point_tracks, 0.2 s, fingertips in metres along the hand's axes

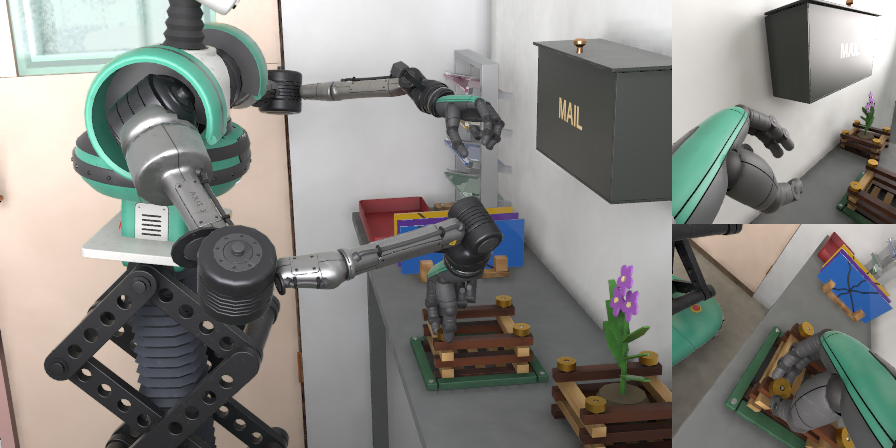R 164 160 1347, 4 96 29, -14 -28 95, 16, tips 13 33 123, 24 62 124, 7 65 125, -11 43 56, -22 42 51. L 252 -142 1618, 9 88 -47, -81 34 49, 32, tips 15 -23 124, 24 -71 125, 6 -70 125, -10 -40 66, -21 -39 59. Base. Camera 641, -4 -96 -29
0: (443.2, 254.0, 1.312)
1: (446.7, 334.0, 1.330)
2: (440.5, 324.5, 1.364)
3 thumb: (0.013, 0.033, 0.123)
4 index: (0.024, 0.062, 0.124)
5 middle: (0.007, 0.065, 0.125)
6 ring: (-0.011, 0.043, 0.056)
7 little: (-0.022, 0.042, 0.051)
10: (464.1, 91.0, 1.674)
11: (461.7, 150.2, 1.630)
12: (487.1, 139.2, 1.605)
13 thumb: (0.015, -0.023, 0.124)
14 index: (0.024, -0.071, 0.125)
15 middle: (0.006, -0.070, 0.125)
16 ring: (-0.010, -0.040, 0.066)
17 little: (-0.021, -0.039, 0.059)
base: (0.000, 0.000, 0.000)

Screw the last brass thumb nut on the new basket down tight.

0: (443.0, 253.6, 1.311)
1: (444.8, 331.7, 1.336)
2: (442.1, 326.0, 1.357)
3 thumb: (0.019, 0.059, 0.112)
4 index: (0.022, 0.051, 0.121)
5 middle: (0.006, 0.051, 0.119)
10: (464.1, 91.0, 1.674)
11: (461.7, 150.2, 1.631)
12: (487.1, 139.2, 1.605)
14 index: (0.024, -0.070, 0.125)
